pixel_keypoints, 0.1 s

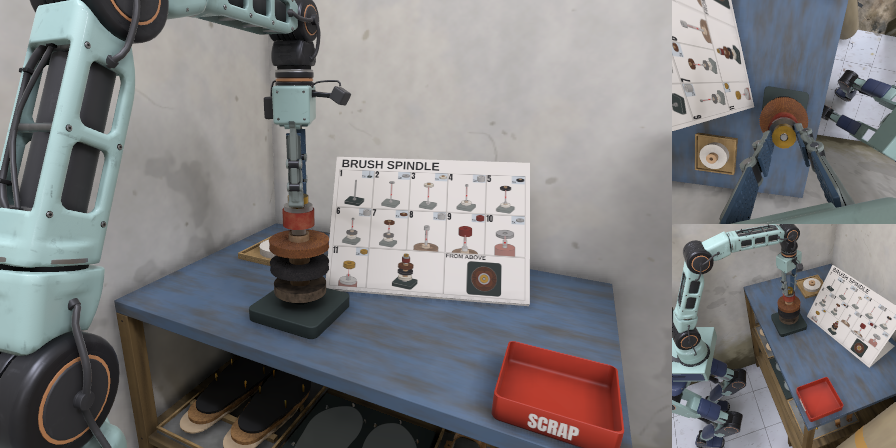R -68 -58 806, 0 95 31, -6 31 -95, 37. Base. Camera 443, 0 -95 -31

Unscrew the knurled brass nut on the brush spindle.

R459349500463446496459455505
